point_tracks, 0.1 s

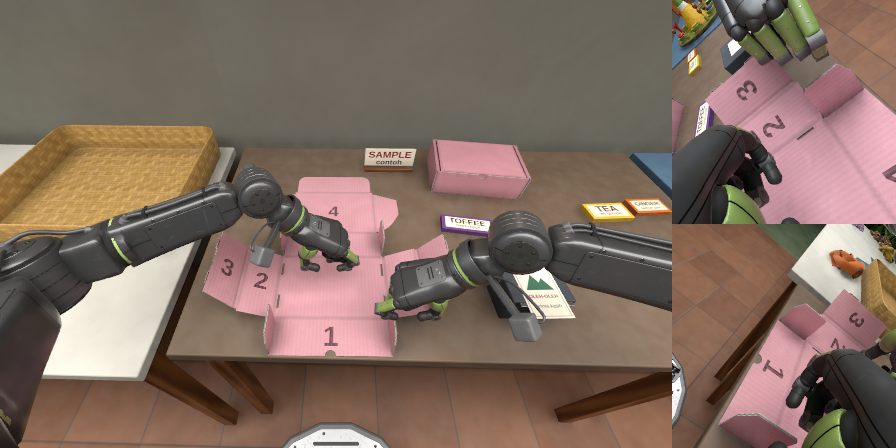R 120 161 512, -2 67 75, -100 -2 -2, 18, tips 17 24 107, 17 70 107, 6 43 74, -10 40 66, -22 39 60. L -15 92 594, 0 66 75, -100 -1 1, 18, tips 17 -24 106, 17 -70 108, 6 -44 74, -10 -40 66, -21 -39 60. Base. Head 0 49. Camera 594, 0 -66 -75
0: (422.2, 280.6, 0.422)
1: (416.2, 317.4, 0.512)
2: (394.3, 317.1, 0.511)
3: (0.017, 0.024, 0.107)
4: (0.017, 0.070, 0.107)
5: (0.006, 0.043, 0.074)
6: (-0.010, 0.040, 0.066)
7: (-0.022, 0.039, 0.060)
10: (326.0, 230.8, 0.503)
11: (317.9, 269.2, 0.594)
12: (337.0, 269.4, 0.594)
13: (0.017, -0.024, 0.106)
14: (0.017, -0.070, 0.108)
15: (0.006, -0.044, 0.074)
16: (-0.010, -0.040, 0.066)
17: (-0.021, -0.039, 0.060)
base: (0.000, 0.000, 0.000)
head: (0.002, 0.850)

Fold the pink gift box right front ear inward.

0: (414.4, 293.9, 0.423)
1: (411.7, 328.3, 0.512)
2: (389.8, 328.2, 0.513)
3: (0.017, 0.024, 0.106)
6: (-0.010, 0.040, 0.067)
7: (-0.021, 0.039, 0.060)
10: (326.3, 242.2, 0.527)
11: (318.5, 277.5, 0.618)
12: (336.9, 277.7, 0.617)
15: (0.006, -0.043, 0.074)
17: (-0.021, -0.040, 0.060)
